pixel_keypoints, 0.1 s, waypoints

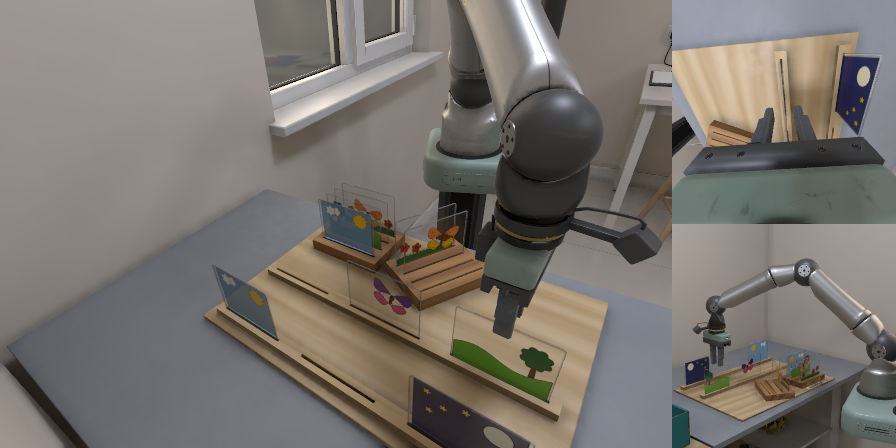R 206 110 452, 9 84 54, -61 48 -63, 28. Base. Camera 493, -9 -83 -54

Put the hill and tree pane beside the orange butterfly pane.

R684544537 B500500500
